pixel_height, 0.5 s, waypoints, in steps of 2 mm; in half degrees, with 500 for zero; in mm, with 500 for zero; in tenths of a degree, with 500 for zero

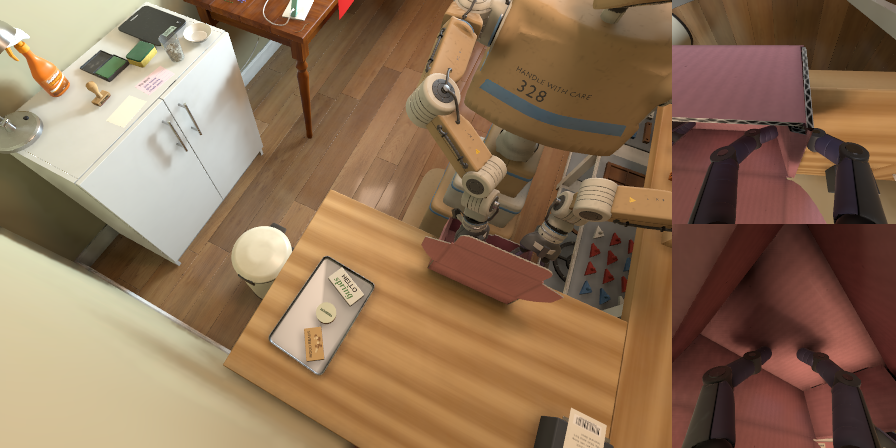R 360 943 332, 11 94 -33, 95 0 31, 29, tips 0 -23 146, 0 23 147. L 479 929 280, -31 83 -46, 89 9 -44, 19, tips 0 22 144, 0 -14 142. Base. Camera 1723, -1 90 43, 100 1 0

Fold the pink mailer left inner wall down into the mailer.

R463261385501500500505t500497501i500502502 L512277395501500500502t500502501i500496502 B500500500
